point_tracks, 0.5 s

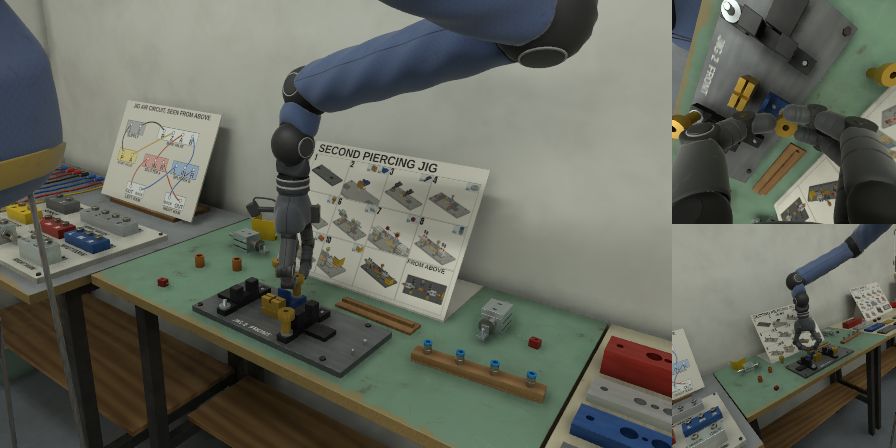R -81 108 1063, -2 94 34, 14 -33 93, 14, tips 0 -21 159, 15 8 157, -15 24 162. Base. Camera 521, 2 -94 -34
0: (292.3, 220.4, 1.023)
1: (290.7, 283.3, 1.047)
2: (294.4, 275.8, 1.079)
3: (0.000, -0.021, 0.159)
4: (0.015, 0.008, 0.157)
5: (-0.015, 0.024, 0.162)
base: (0.000, 0.000, 0.000)

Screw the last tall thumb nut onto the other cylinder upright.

0: (292.8, 208.8, 1.015)
1: (291.3, 272.3, 1.041)
2: (294.7, 265.4, 1.071)
3: (0.000, -0.019, 0.159)
4: (0.015, 0.015, 0.159)
5: (-0.015, 0.017, 0.161)
